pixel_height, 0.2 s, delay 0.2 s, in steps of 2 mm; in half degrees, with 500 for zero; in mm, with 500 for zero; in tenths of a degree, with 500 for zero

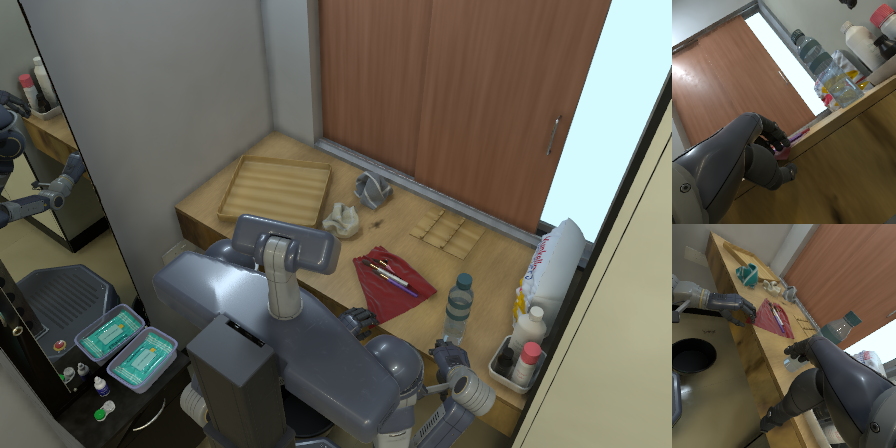R 232 1303 757, -3 98 21, -11 -21 97, 96, tips 15 -12 123, 21 105 125, 4 106 125, -13 107 122, -28 104 102. L 81 1442 987, 68 53 51, -42 85 -32, 27, tips 15 -26 124, 21 -68 125, 4 -69 125, -12 -67 121, -28 -70 109. Base. Camera 2235, -1 72 70, 100 1 0

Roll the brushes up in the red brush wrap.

R438372466t500500500i500501500m500500500r500500500l500500500 L370325399500500500489t500496500i500508500m500506500r500507500l500508500 B500500500
